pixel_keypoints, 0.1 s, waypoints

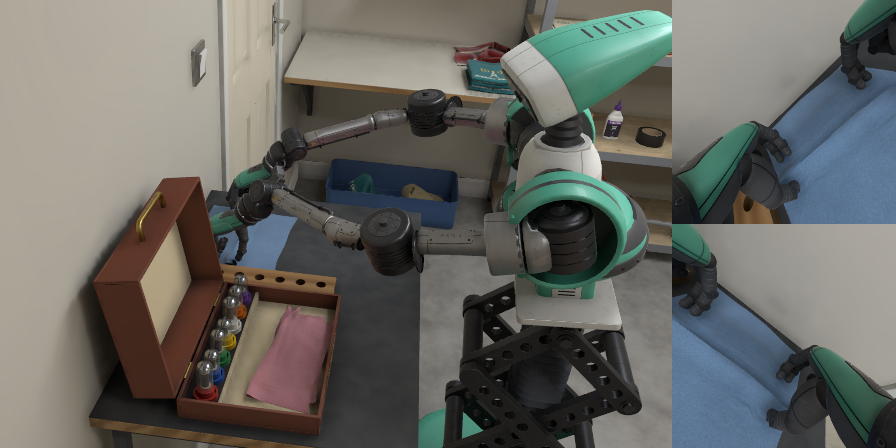R -220 -31 1747, -8 84 54, -99 -12 5, 44, tips 15 12 124, 24 69 126, 6 73 125, -10 40 66, -22 39 60. L -250 66 1591, -8 84 54, 95 23 -22, 34, tips 15 -18 124, 23 -68 125, 6 -66 125, -10 -40 66, -22 -40 59. Base. Camera 931, 6 -84 -53

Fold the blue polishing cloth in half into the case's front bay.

R415419501420483501410481500t502527496i498485496m500489497r500500497l501501497 L392477500402548500383540500t500505500i500505500m500508500r500500500l501500499 B500500500
